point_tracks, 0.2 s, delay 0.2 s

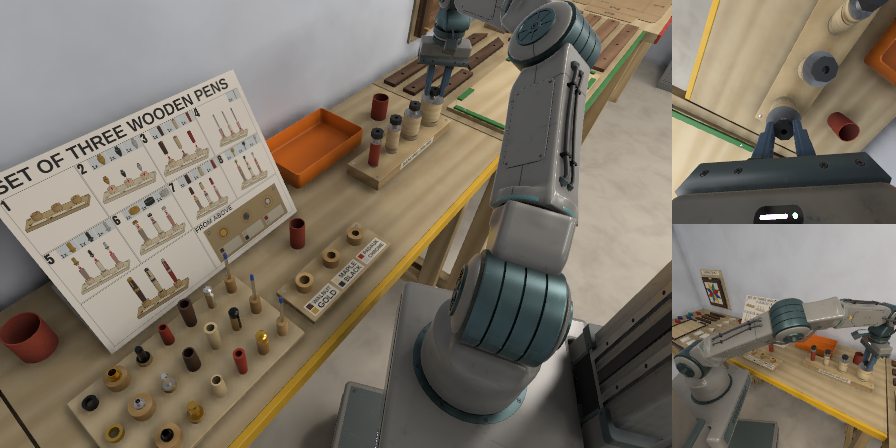R 242 -329 1028, -5 68 73, -100 -8 1, 25. Base. Camera 1495, 5 -68 -73
0: (445.7, 40.1, 0.940)
1: (442.9, 89.7, 1.028)
2: (424.6, 88.3, 1.028)
base: (0.000, 0.000, 0.000)

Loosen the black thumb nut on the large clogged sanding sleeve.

0: (445.9, 40.8, 0.940)
1: (446.1, 90.4, 1.028)
2: (421.8, 88.7, 1.028)
base: (0.000, 0.000, -0.001)
